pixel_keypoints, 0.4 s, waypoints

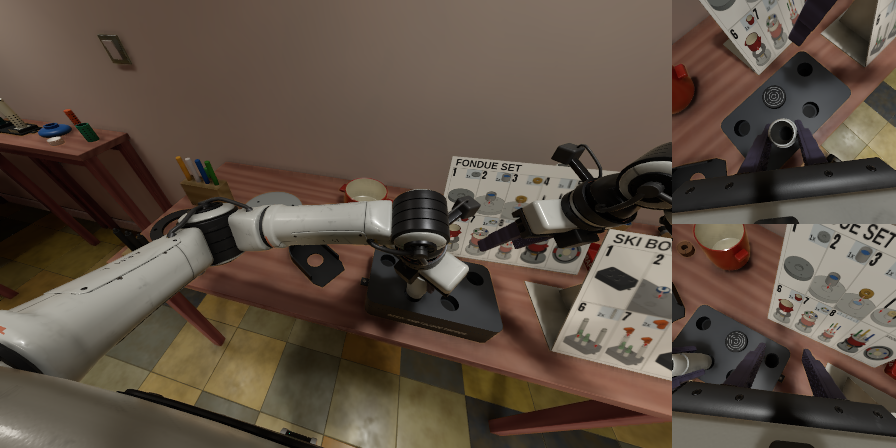R 358 42 488, -3 37 93, 100 -7 7, 68. L 182 115 479, 33 46 83, 63 55 -55, 41. Base. Head 14 45. Camera 547, 0 -71 -71

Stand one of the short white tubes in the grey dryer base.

R715496500 L581557519591595524574572506 B500500500 E499500
